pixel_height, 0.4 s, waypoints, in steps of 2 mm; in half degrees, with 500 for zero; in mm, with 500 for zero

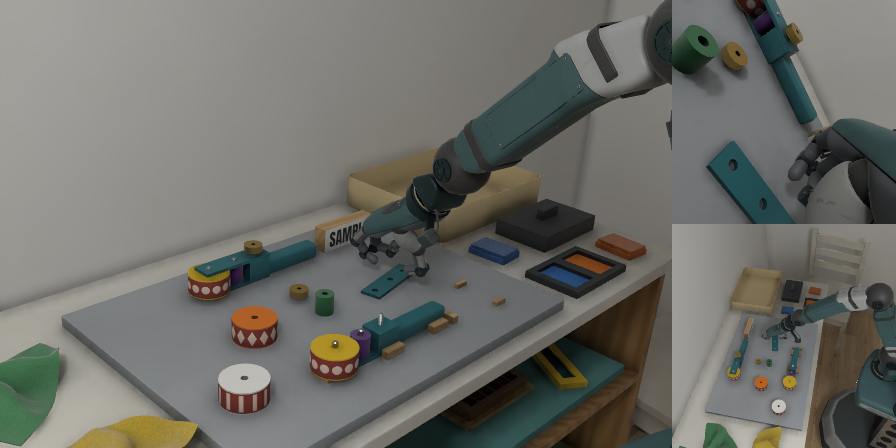R 107 544 1094, 15 96 23, -84 0 55, 29, tips 16 17 107, 16 77 108, 6 43 74. Camera 1400, 2 40 92, 100 -4 0

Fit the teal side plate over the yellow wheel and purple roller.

R389285415499501501499t501499500i500500500m500500500
